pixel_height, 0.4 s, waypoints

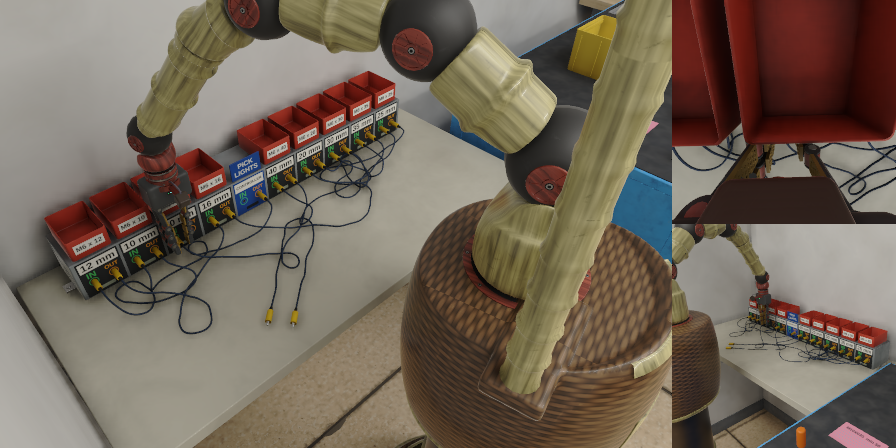R -362 825 857, -1 100 0, 73 0 68, 26. Base. Camera 883, -1 68 74, 100 2 0

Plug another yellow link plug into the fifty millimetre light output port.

R191241088500451499500 B500500500
